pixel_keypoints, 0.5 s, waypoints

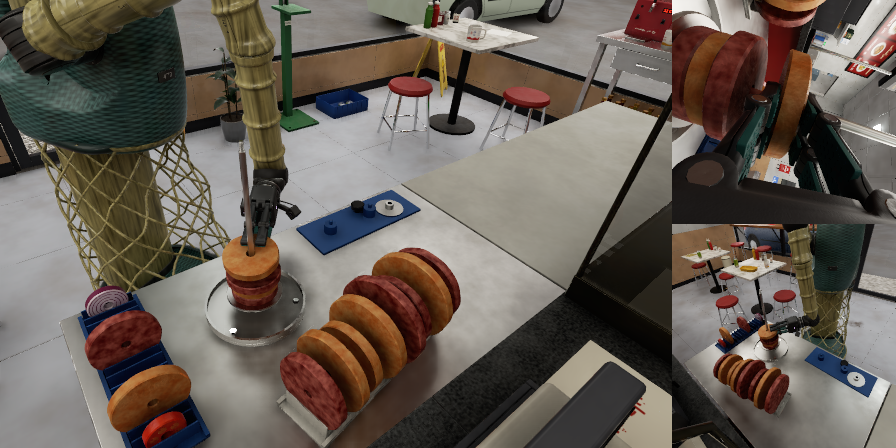R -170 42 909, -4 70 -71, 5 -71 -70, 20. Camera 744, 5 -79 -60

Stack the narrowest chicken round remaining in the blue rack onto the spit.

R428475505419540504418525509
